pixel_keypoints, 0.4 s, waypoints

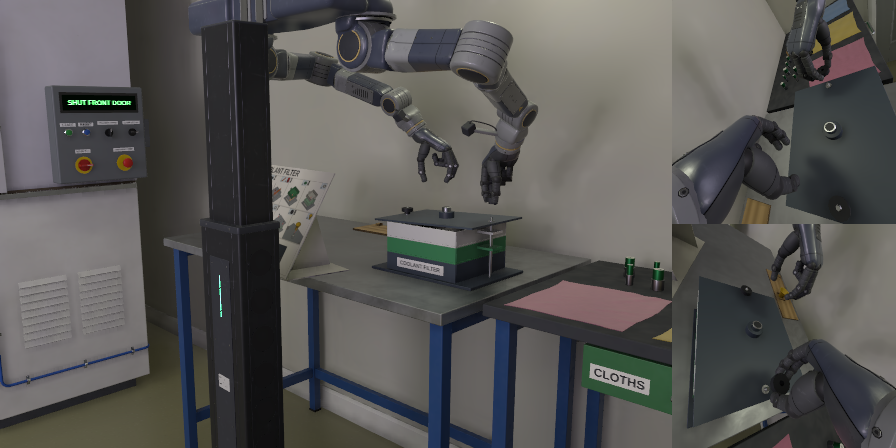R 381 -65 1508, 1 98 17, -5 -17 98, 23, tips 15 25 125, 24 64 126, 6 64 125, -10 43 56, -22 42 51. L 274 -128 1694, 2 99 17, -96 -3 29, 46, tips 15 -16 124, 24 -77 126, 6 -77 125, -10 -40 66, -21 -39 60. Base. Camera 1270, -1 -99 -17

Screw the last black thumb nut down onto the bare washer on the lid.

R656385500655460505652457495t502516496i498489497m500497499r500499501l501500501 L594368502582432511604435493t500500500i500499500m500499500r500500500l500500500
